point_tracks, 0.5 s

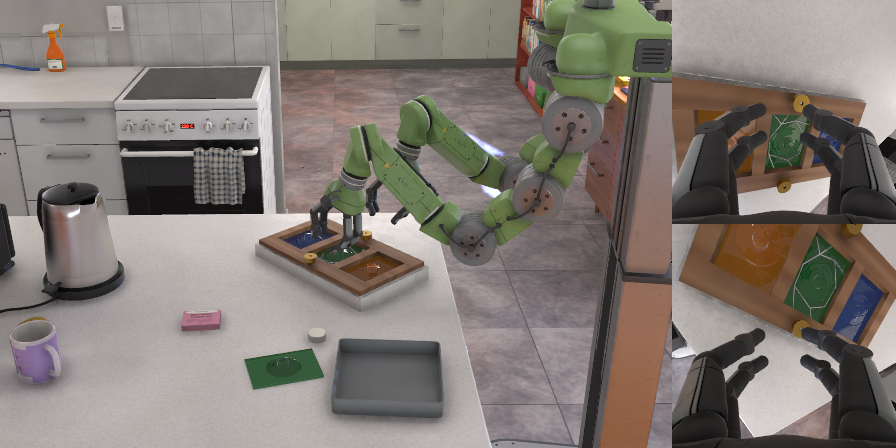R 121 -27 1975, -29 90 33, -91 -37 19, 40, tips 18 -28 146, 18 28 147, -18 28 147, -18 -28 147. L -14 33 1849, -31 81 50, -73 -54 42, 40, tips 18 28 147, 18 -28 147, -18 -28 147, -18 28 147. Base. Camera 918, -1 -91 -42
0: (400.6, 166.5, 1.936)
1: (396.1, 216.5, 1.969)
2: (373.4, 207.6, 1.980)
3: (0.018, -0.028, 0.146)
4: (0.018, 0.028, 0.147)
5: (-0.018, 0.028, 0.147)
6: (-0.018, -0.028, 0.147)
10: (345.7, 193.8, 1.789)
11: (319.4, 230.5, 1.861)
12: (338.7, 244.9, 1.836)
13: (0.018, 0.028, 0.147)
14: (0.018, -0.028, 0.147)
15: (-0.018, -0.028, 0.147)
16: (-0.018, 0.028, 0.147)
base: (0.000, 0.000, 0.000)

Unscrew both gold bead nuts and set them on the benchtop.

0: (402.0, 166.1, 1.933)
1: (397.6, 216.3, 1.967)
2: (374.6, 207.2, 1.978)
3: (0.018, -0.028, 0.147)
10: (347.3, 193.2, 1.787)
11: (320.7, 229.9, 1.859)
12: (340.1, 244.4, 1.834)
base: (0.020, -0.004, -0.015)
